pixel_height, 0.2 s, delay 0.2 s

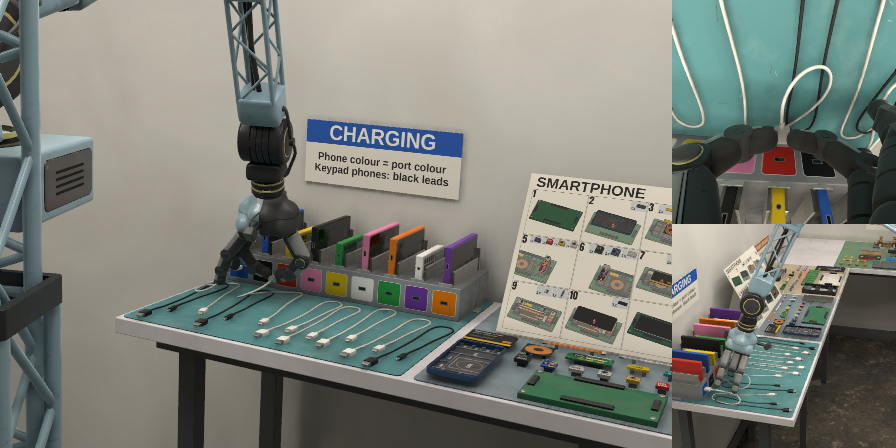R -98 453 1715, 6 96 27, -94 -4 35, 8, tips 0 -18 159, 30 95 176, 0 13 160, -30 95 176. Camera 495, 1 20 98, 100 -5 0

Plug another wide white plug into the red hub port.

R277277033502494498492t500521487i500498501m500471480r500500500
